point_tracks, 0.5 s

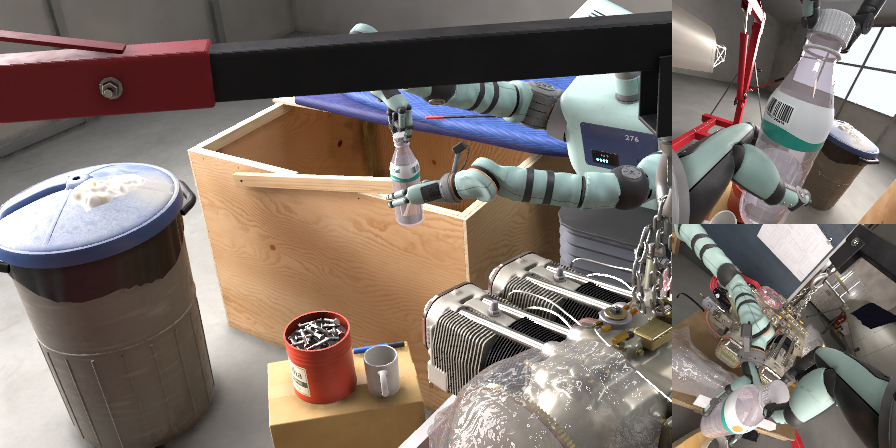R 136 -186 1746, 13 87 48, 49 36 -80, 16, tips 12 19 105, 12 58 105, 5 37 53. L 149 -65 1831, -35 4 94, 88 -32 35, 50, tips 12 -8 106, 17 -73 107, 3 -69 106. Camera 1873, -13 -87 -48
0: (394.4, 79.5, 1.689)
1: (395.4, 131.7, 1.760)
2: (404.9, 136.5, 1.731)
3: (0.012, 0.019, 0.105)
4: (0.012, 0.058, 0.105)
5: (0.005, 0.037, 0.053)
10: (428.0, 189.5, 1.719)
11: (416.6, 188.6, 1.843)
12: (389.2, 198.5, 1.819)
13: (0.012, -0.008, 0.106)
14: (0.017, -0.073, 0.107)
15: (0.003, -0.069, 0.106)

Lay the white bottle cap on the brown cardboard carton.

0: (394.3, 79.6, 1.689)
1: (397.3, 132.7, 1.755)
2: (402.9, 135.6, 1.738)
3: (0.012, 0.033, 0.102)
4: (0.015, 0.045, 0.102)
10: (427.9, 189.2, 1.719)
11: (413.6, 189.6, 1.841)
12: (392.1, 197.2, 1.822)
13: (0.014, -0.027, 0.105)
14: (0.017, -0.065, 0.108)
15: (0.003, -0.058, 0.104)
